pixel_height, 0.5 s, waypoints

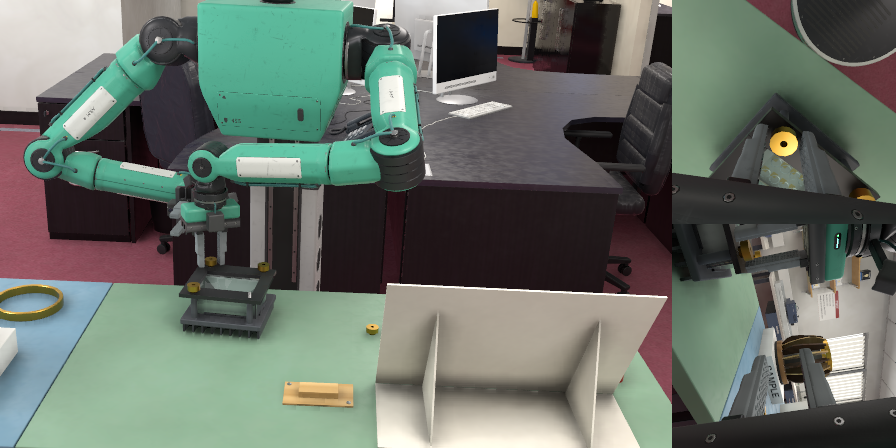R -322 680 1759, -13 0 -99, 0 -100 0, 30. L -228 705 1627, 0 100 0, 92 0 40, 31. Base. Camera 805, 1 35 93, 100 -4 0

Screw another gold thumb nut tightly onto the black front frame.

L210259100500491500469 B500500500
